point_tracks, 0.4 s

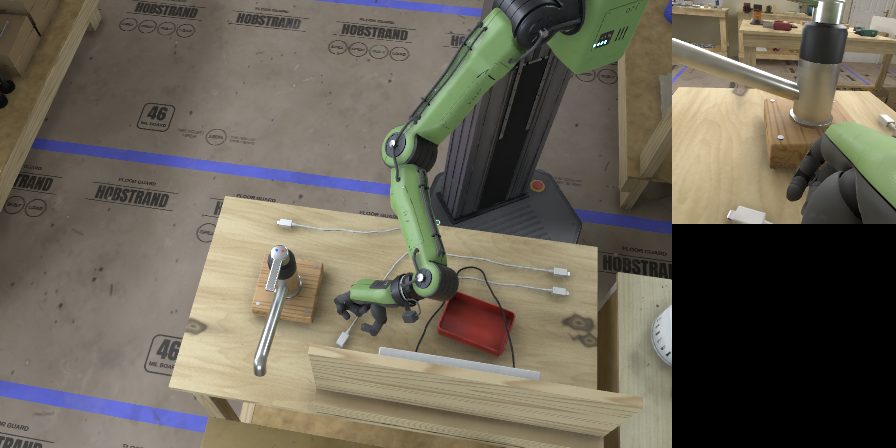R 38 208 1438, -28 75 60, -83 -50 25, 15, tips 17 26 106, 17 69 107, 6 43 74, -10 41 66. Base. Camera 1393, -4 -48 -88
0: (371.7, 283.3, 1.366)
1: (360.8, 328.6, 1.433)
2: (346.6, 319.5, 1.442)
3: (0.017, 0.026, 0.106)
4: (0.017, 0.069, 0.107)
5: (0.006, 0.043, 0.074)
6: (-0.010, 0.041, 0.066)
base: (0.000, 0.000, 0.000)

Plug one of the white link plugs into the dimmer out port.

0: (358.8, 295.8, 1.381)
1: (350.2, 341.2, 1.446)
2: (336.4, 332.4, 1.456)
5: (0.006, 0.043, 0.073)
